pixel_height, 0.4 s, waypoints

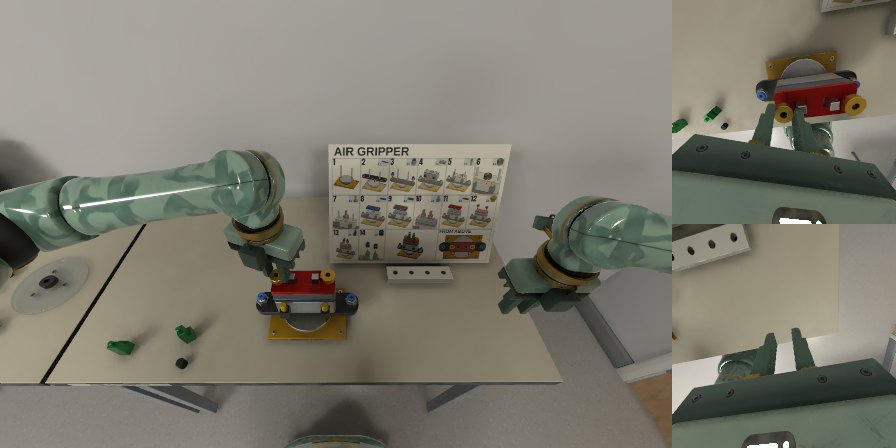R 321 451 207, 0 100 0, 100 0 1, 23. L -109 414 255, 0 100 1, 94 0 -35, 25. Base. Head 0 48. Camera 592, 0 74 67, 100 0 0

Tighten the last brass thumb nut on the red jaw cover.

R514306142500500500500 L275273179499582501475 B500500500
